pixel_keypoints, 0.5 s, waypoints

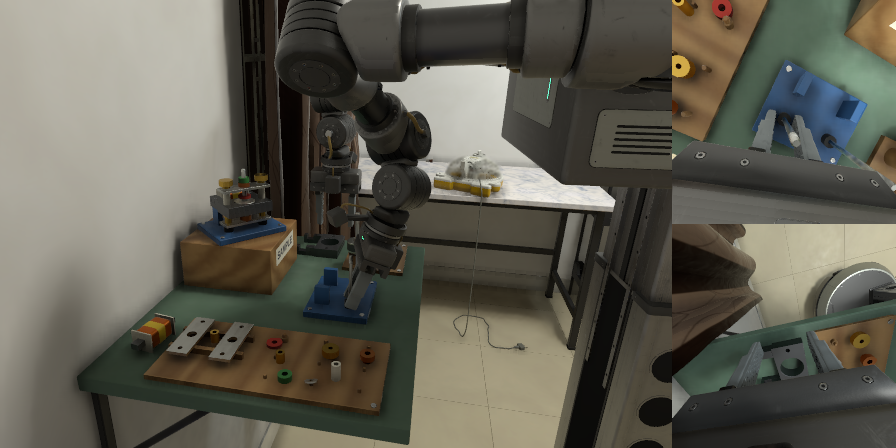R -1 -10 1131, -1 94 35, 98 8 -18, 62. L 28 125 826, -37 88 31, -4 -35 94, 24. Base. Camera 435, 2 -94 -35

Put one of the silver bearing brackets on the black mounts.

R499418500 L539428452509518464513539440 B500500500
